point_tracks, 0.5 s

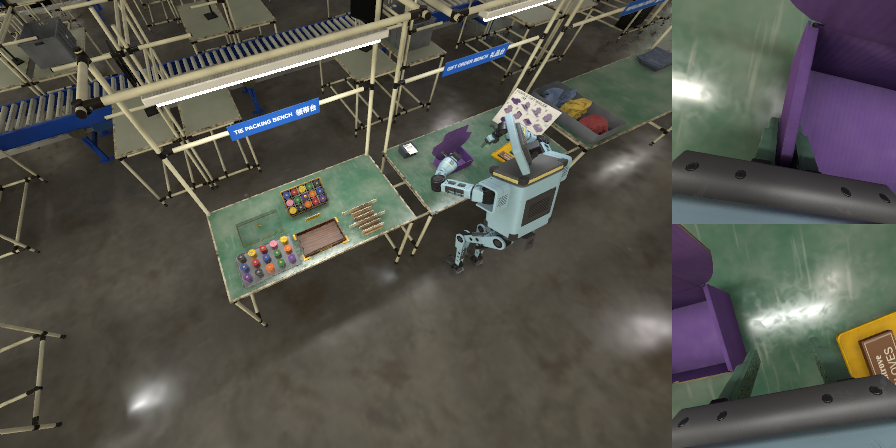R 1209 -639 2195, -7 30 95, 90 -39 19, 65. L 867 -460 2255, -13 19 97, 90 -39 19, 16. Base. Camera 2548, -4 -52 -85
0: (494.5, 134.5, 2.081)
1: (481.0, 145.4, 2.187)
2: (489.4, 141.8, 2.203)
10: (447.6, 161.4, 2.138)
11: (441.7, 166.6, 2.258)
12: (438.1, 168.1, 2.251)
base: (0.000, 0.000, 0.000)

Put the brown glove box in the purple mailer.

0: (509.7, 139.2, 2.085)
1: (493.9, 150.8, 2.185)
2: (504.7, 145.3, 2.212)
10: (449.1, 153.6, 2.085)
11: (443.8, 159.4, 2.206)
12: (438.7, 161.5, 2.196)
